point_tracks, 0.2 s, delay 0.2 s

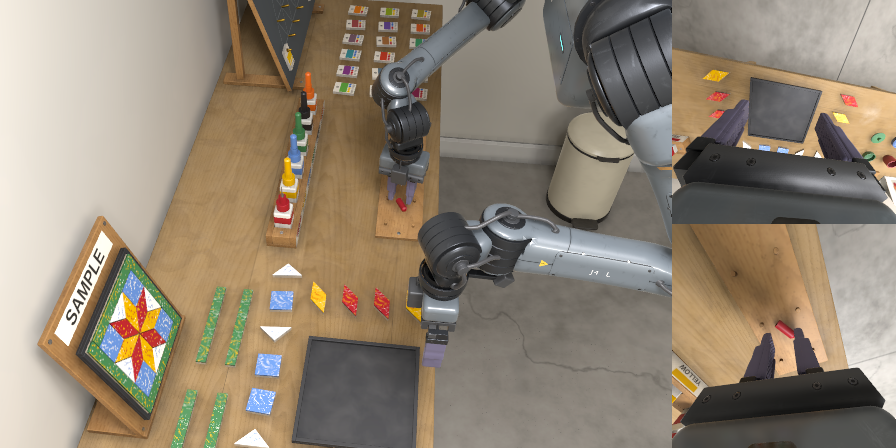R 142 -65 1498, 1 64 77, 95 25 -21, 29. L 151 167 1076, 0 67 74, -11 74 -67, 94. Base. Camera 1119, 0 -67 -74
0: (403.9, 154.0, 1.405)
1: (389.3, 190.6, 1.503)
2: (411.1, 196.0, 1.493)
10: (440.6, 283.7, 0.987)
11: (430.9, 362.0, 1.038)
12: (432.1, 300.6, 1.114)
base: (0.000, 0.000, 0.000)

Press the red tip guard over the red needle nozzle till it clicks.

0: (410.9, 158.0, 1.399)
1: (392.6, 195.8, 1.493)
2: (413.1, 190.2, 1.505)
10: (440.5, 283.9, 0.987)
11: (430.9, 362.2, 1.038)
12: (432.0, 300.7, 1.114)
